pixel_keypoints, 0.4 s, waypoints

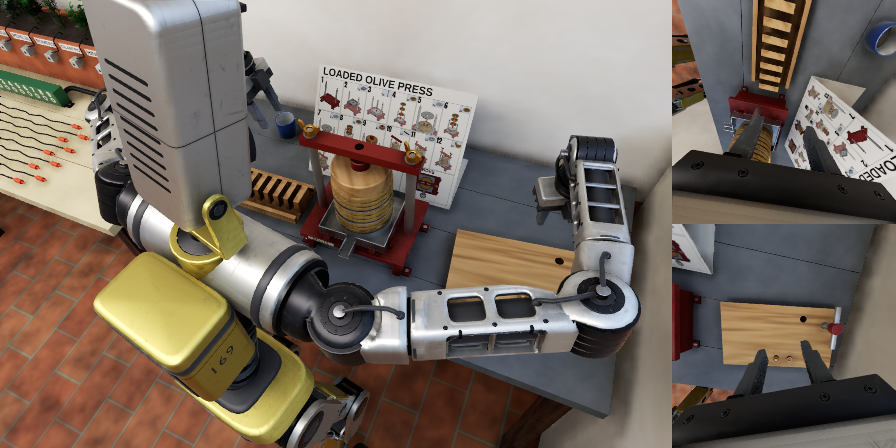R 434 -13 909, 16 45 88, 99 -8 -14, 46. L -158 -262 1110, 40 64 65, 42 -76 50, 56. Base. Camera 999, -9 -58 -81

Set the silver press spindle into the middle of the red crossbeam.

R793501558753527560787537552 L408273500 B500500500
